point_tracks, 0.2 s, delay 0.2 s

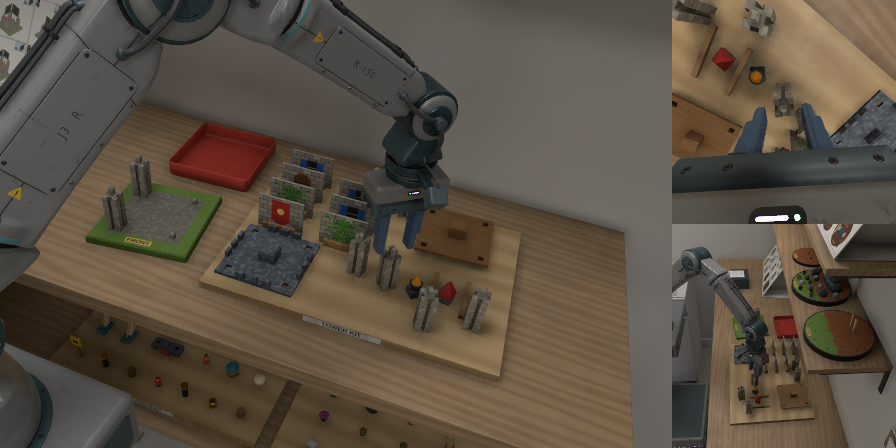R 86 26 906, -10 77 62, -93 15 -33, 38. Camera 685, 9 -77 -63
0: (407.1, 173.7, 0.832)
1: (410.7, 237.4, 0.916)
2: (375.4, 243.7, 0.897)

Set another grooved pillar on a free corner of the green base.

0: (406.0, 179.3, 0.838)
1: (409.8, 242.0, 0.922)
2: (374.7, 248.6, 0.903)
